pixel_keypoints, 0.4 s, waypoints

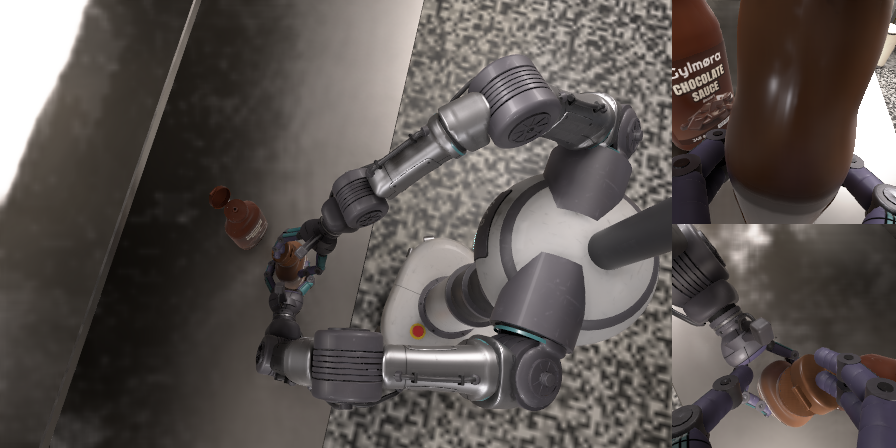R -67 57 813, -58 53 62, -71 -70 -6, 35, tips 0 -23 96, 8 23 97, -8 23 97. L -81 72 935, 4 -79 61, 100 4 -2, 41, tips 0 29 96, 8 -23 97, -8 -24 97. Camera 999, -1 -24 -97

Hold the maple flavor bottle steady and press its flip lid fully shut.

R507500520475581519448541518t500499500i500500500m500500500 L447652500467561500440559500t500486498i500511498m500510499
